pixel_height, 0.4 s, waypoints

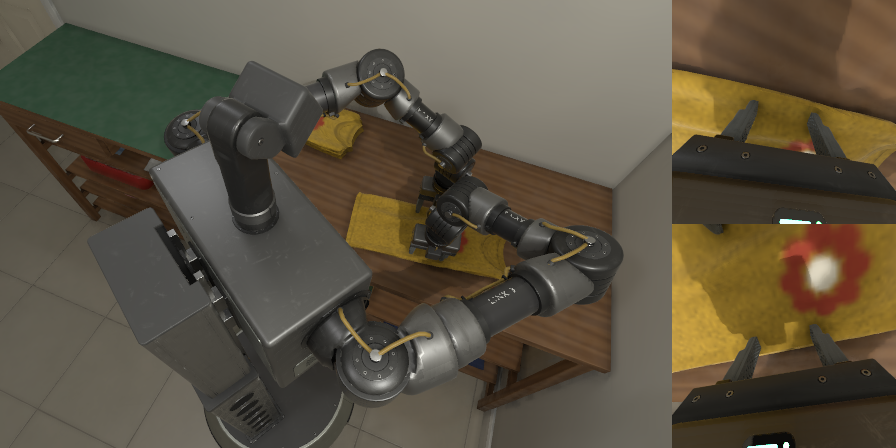R 282 916 503, 4 99 17, 97 0 -23, 70. L 315 916 637, 0 100 3, 97 0 -24, 70. Base. Camera 942, 4 84 54, 100 -4 0

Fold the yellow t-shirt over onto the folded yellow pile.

R425253019500500500500 L431212019500500500500 B500500500
